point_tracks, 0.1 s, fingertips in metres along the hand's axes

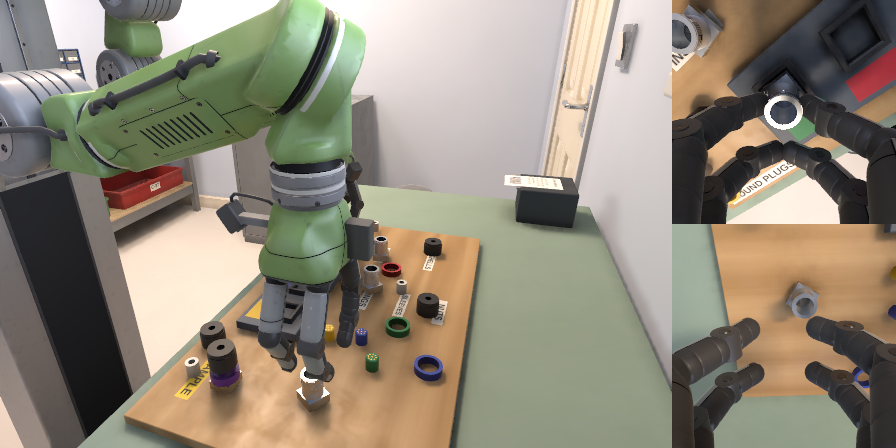R -18 115 400, 2 92 40, 37 -38 85, 31, tips 18 -24 147, 18 23 147, -18 23 147, -18 -23 147. L -10 5 751, 2 92 40, -87 21 -44, 17, tips 18 16 146, 18 -17 147, -18 -6 143, -18 6 143. Base. Camera 374, -2 -91 -40
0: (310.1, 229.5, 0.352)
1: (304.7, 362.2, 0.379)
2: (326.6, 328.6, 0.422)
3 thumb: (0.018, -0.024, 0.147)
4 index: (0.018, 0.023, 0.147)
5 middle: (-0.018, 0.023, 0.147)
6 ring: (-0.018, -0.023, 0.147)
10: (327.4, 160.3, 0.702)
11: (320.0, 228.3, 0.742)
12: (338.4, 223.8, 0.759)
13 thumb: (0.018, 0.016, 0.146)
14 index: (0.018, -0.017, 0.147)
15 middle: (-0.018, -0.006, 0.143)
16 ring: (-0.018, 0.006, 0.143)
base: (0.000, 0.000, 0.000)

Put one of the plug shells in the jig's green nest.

0: (310.2, 229.6, 0.352)
1: (304.7, 362.3, 0.379)
2: (326.6, 328.7, 0.422)
10: (327.3, 163.3, 0.704)
11: (323.7, 230.1, 0.747)
12: (334.9, 227.4, 0.757)
13 thumb: (0.018, 0.002, 0.140)
14 index: (0.018, 0.004, 0.138)
15 middle: (-0.018, 0.004, 0.139)
16 ring: (-0.018, -0.004, 0.139)
